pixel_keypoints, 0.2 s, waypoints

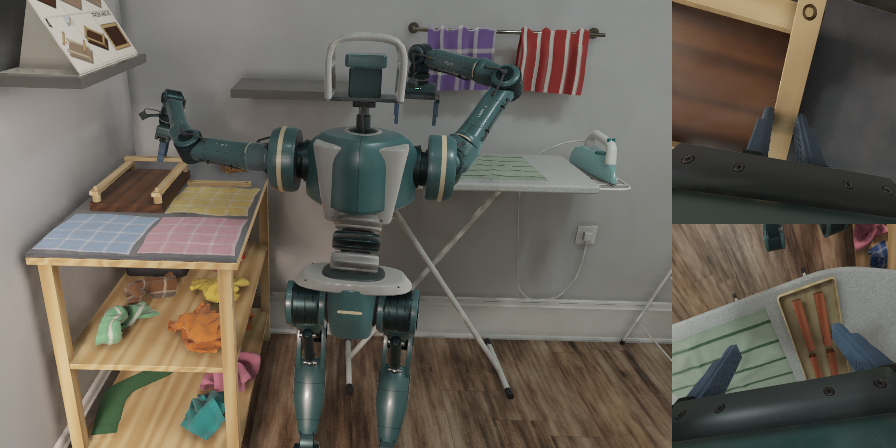R 256 -334 1875, -3 92 39, -99 -7 8, 110. L -608 -235 2024, -28 89 36, 0 -38 93, 25. Base. Camera 660, 3 -92 -39

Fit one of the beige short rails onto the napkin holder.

R581289500 L332353501328399498326403504 B501501500
